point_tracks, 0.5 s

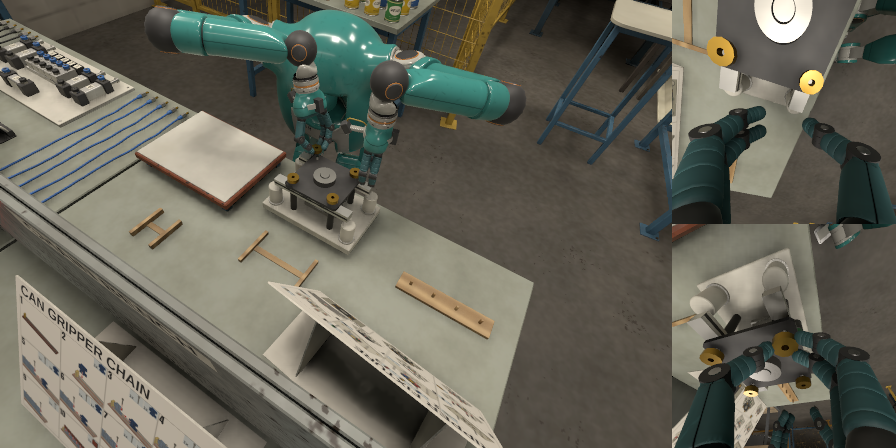R -52 -203 905, 11 76 64, 72 -50 48, 19, tips 0 -19 145, 12 19 146, -12 16 146. L 83 -123 832, -7 61 79, 29 -74 61, 40, tips 0 29 145, 12 -28 147, -12 -27 146. Base. Camera 765, 8 -61 -79
0: (308.0, 99.9, 0.829)
1: (309.5, 148.3, 0.895)
2: (320.9, 142.4, 0.914)
3: (0.000, -0.019, 0.145)
4: (0.012, 0.019, 0.146)
5: (-0.012, 0.016, 0.146)
10: (378.0, 130.8, 0.738)
11: (372.4, 164.0, 0.851)
12: (366.6, 180.2, 0.814)
13: (0.000, 0.029, 0.145)
14: (0.012, -0.028, 0.147)
15: (-0.012, -0.027, 0.146)
base: (0.000, 0.000, 0.000)

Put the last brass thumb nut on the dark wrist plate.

0: (309.3, 103.4, 0.830)
1: (313.2, 150.2, 0.901)
2: (320.0, 146.5, 0.913)
3: (0.000, -0.008, 0.141)
4: (0.012, 0.007, 0.141)
5: (-0.012, 0.009, 0.144)
10: (378.1, 130.9, 0.738)
11: (372.5, 164.0, 0.851)
12: (366.8, 180.3, 0.814)
15: (-0.012, -0.028, 0.146)
